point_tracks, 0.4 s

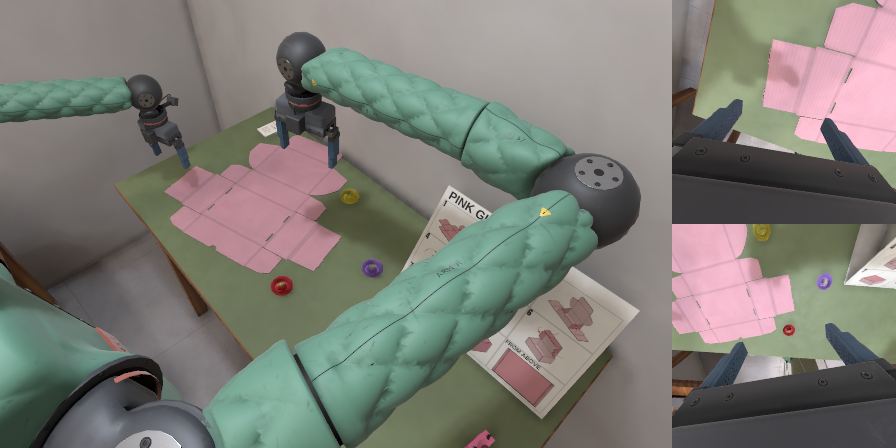R -58 -152 933, 1 65 76, 85 40 -34, 110. L -472 -192 1278, 6 67 74, 83 37 -40, 110. Base. Camera 959, -2 -65 -76
0: (303.9, 101.5, 0.842)
1: (282.1, 140.2, 0.956)
2: (333.7, 161.3, 0.911)
10: (155.4, 121.0, 1.189)
11: (186.2, 163.4, 1.252)
12: (155.1, 149.2, 1.304)
base: (0.000, 0.000, 0.000)

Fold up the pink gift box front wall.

0: (307.9, 148.2, 0.938)
1: (287.2, 177.4, 1.052)
2: (333.7, 199.2, 1.008)
10: (160.6, 129.5, 1.216)
11: (190.6, 170.5, 1.278)
12: (159.8, 156.5, 1.331)
